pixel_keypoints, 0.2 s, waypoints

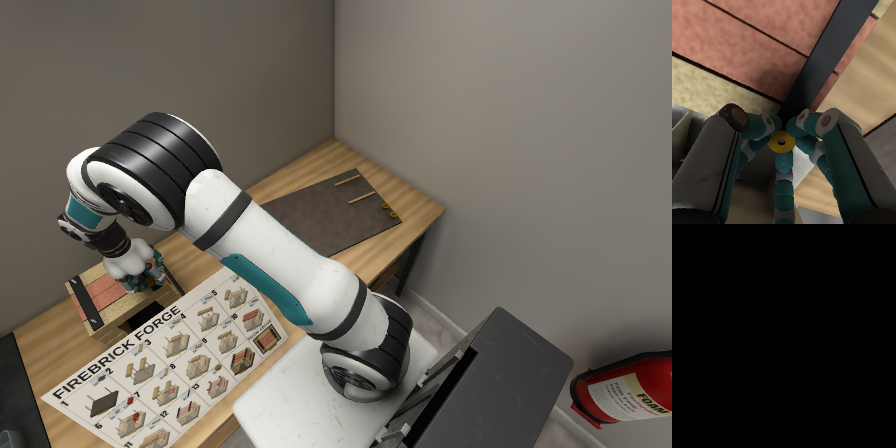R -488 143 795, 0 60 80, 95 -24 18, 22, tips 0 -18 145, 15 -3 144, 13 11 146, -12 18 147, -12 -15 144. Base. Camera 900, 0 -61 -79

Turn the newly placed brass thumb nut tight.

R290545498305585498325576499t500500500i499493500m503501500r502499499l499503500 B500500500
